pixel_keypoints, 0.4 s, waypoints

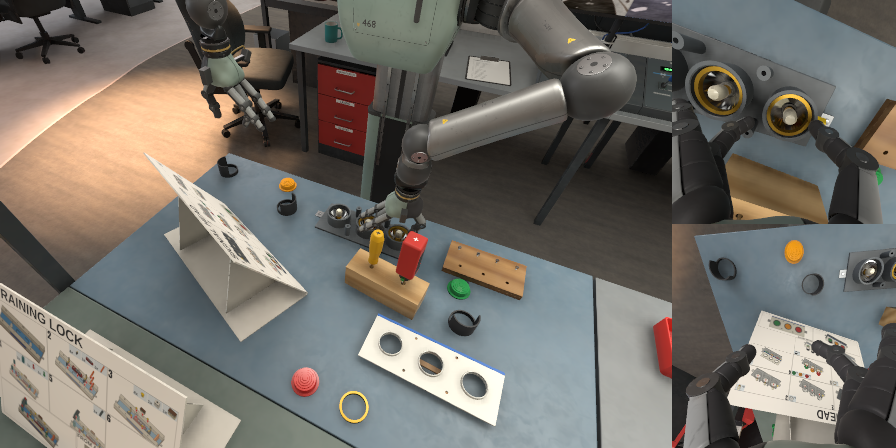R -254 -261 842, -2 69 73, 90 33 -29, 65, tips 0 -42 145, 23 102 129, 0 40 147, -23 102 129. L 167 16 945, -1 60 80, 98 16 -10, 63, tips 0 39 145, 23 -100 131, 0 -42 147, -23 -98 133. Base. Camera 759, 2 -68 -73

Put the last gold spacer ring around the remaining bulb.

R384263500383332499408343501t500500500i500500500m500500500r500500500 L582382369590449373552440376t500504500i500497497m500502500r500496496 B500500500
